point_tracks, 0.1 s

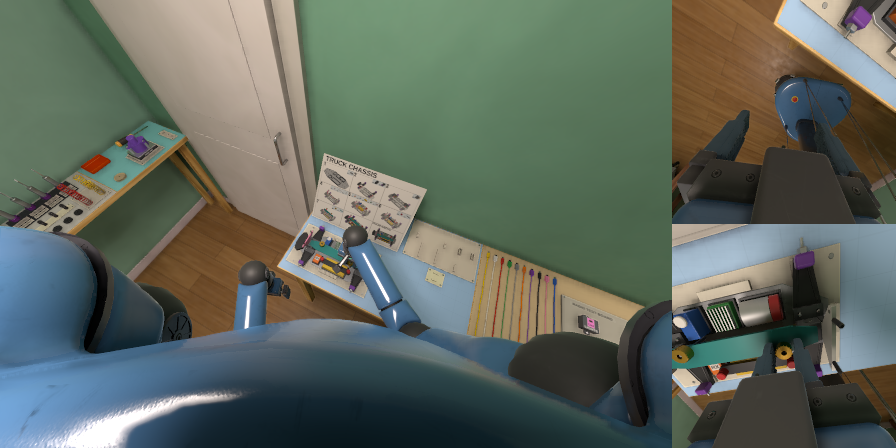R 58 151 880, 0 49 87, 89 41 -23, 28. L -224 247 806, 0 49 87, 99 9 -5, 94. Base. Camera 1727, 0 -50 -87
0: (351.9, 249.6, 0.775)
1: (344.4, 258.8, 0.885)
2: (355.3, 264.2, 0.874)
10: (263.6, 283.0, 0.702)
11: (288.4, 293.5, 0.803)
12: (257.4, 290.0, 0.809)
base: (0.000, 0.000, 0.000)

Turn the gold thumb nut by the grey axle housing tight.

0: (351.9, 249.4, 0.775)
1: (343.8, 261.5, 0.879)
2: (355.9, 261.4, 0.879)
